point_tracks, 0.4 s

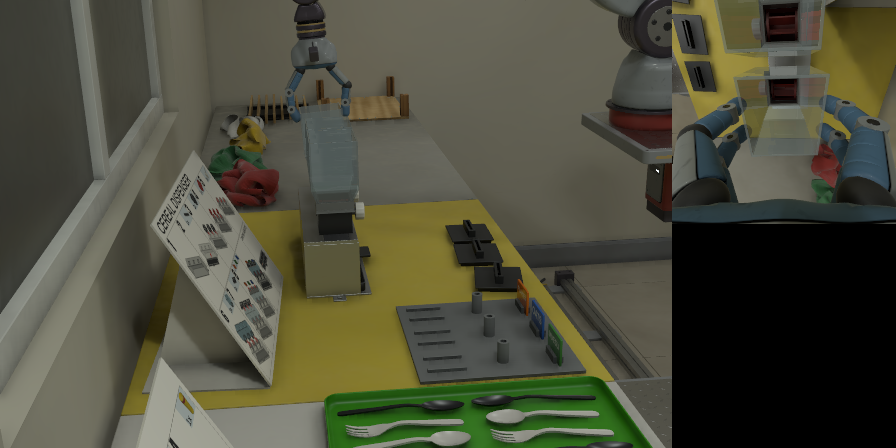R -33 -231 1785, 10 96 26, -99 12 -3, 81, tips 18 -49 147, 18 47 147, -18 48 147, -18 -49 147. Base. Camera 649, -4 -94 -33
0: (312.5, 51.4, 1.753)
1: (343.4, 107.8, 1.786)
2: (294.6, 113.3, 1.783)
3: (0.018, -0.049, 0.147)
4: (0.018, 0.047, 0.147)
5: (-0.018, 0.048, 0.147)
6: (-0.018, -0.049, 0.147)
base: (0.000, 0.000, 0.000)

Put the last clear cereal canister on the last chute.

0: (320.5, 54.0, 1.742)
1: (344.0, 112.0, 1.783)
2: (302.2, 114.2, 1.778)
3: (0.018, -0.038, 0.146)
4: (0.018, 0.029, 0.145)
5: (-0.018, 0.029, 0.146)
6: (-0.018, -0.030, 0.145)
